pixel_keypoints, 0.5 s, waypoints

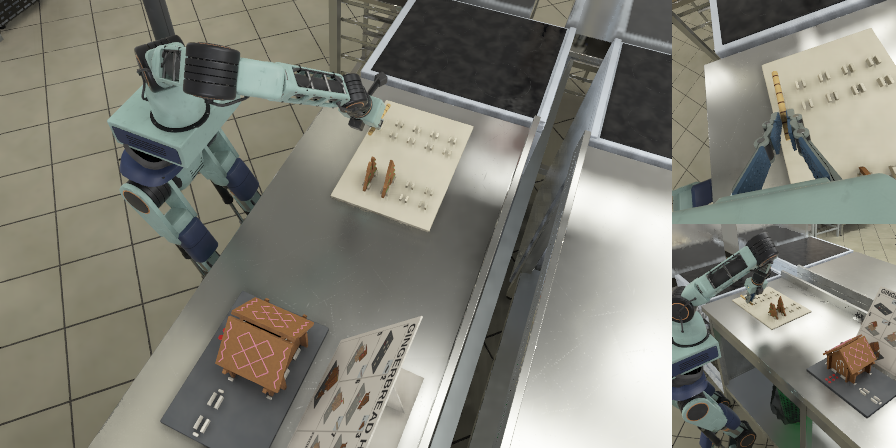R 104 -276 1437, 26 4 96, 89 37 -26, 12. Base. Camera 1092, 0 -57 -82

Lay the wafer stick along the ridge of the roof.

R487370385506388390514398384 B500500500
